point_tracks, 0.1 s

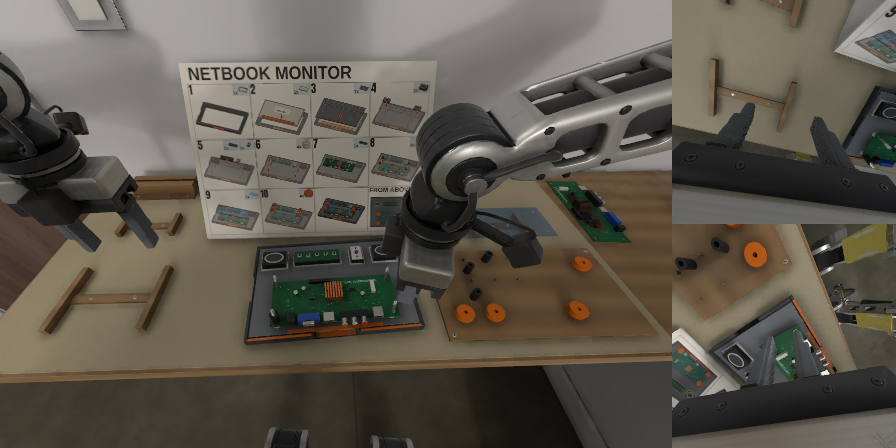R 98 85 368, -1 68 73, -26 71 -66, 22. L -305 22 376, 0 68 73, 100 -6 6, 70. Base. Head 4 47. Camera 1255, 0 -68 -73
0: (429.3, 225.9, 0.280)
1: (407.1, 271.8, 0.382)
2: (404.7, 297.8, 0.354)
10: (52.8, 168.2, 0.288)
11: (151.8, 236.9, 0.378)
12: (85.3, 241.0, 0.373)
base: (0.000, 0.000, 0.000)
head: (0.066, 0.821)

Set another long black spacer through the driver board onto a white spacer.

0: (475.7, 220.6, 0.285)
1: (443.9, 267.5, 0.387)
2: (441.2, 292.1, 0.360)
10: (52.8, 168.3, 0.288)
11: (151.7, 236.9, 0.379)
12: (85.2, 241.0, 0.373)
